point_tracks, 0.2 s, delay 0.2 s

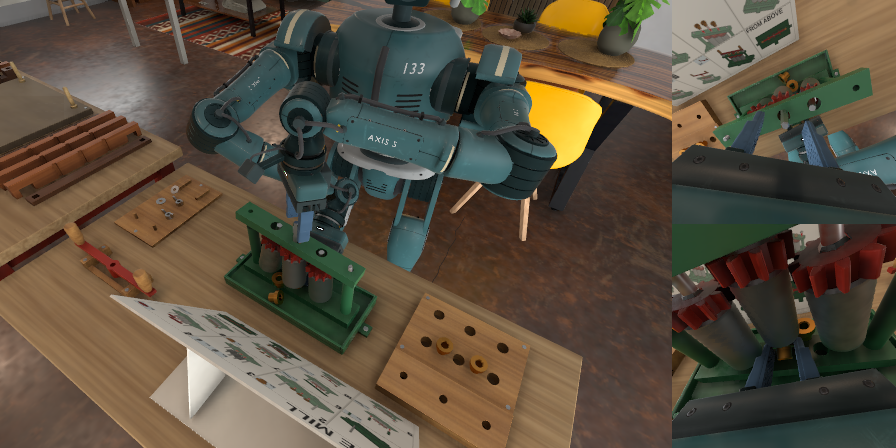R -75 110 761, -43 86 -28, -89 -35 29, 28. L -67 -2 634, -13 73 67, -36 -66 65, 54. Base. Camera 1475, 5 -70 -72
0: (324.0, 226.2, 0.794)
1: (309.0, 280.5, 0.754)
2: (289.1, 271.4, 0.768)
10: (301.0, 163.9, 0.554)
11: (290.6, 208.2, 0.659)
12: (303.1, 236.3, 0.610)
base: (0.000, 0.000, 0.000)

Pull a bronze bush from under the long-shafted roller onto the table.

0: (324.0, 225.7, 0.794)
1: (303.2, 277.2, 0.759)
2: (294.9, 273.5, 0.764)
10: (302.8, 166.0, 0.554)
11: (297.6, 208.6, 0.662)
12: (297.0, 238.0, 0.610)
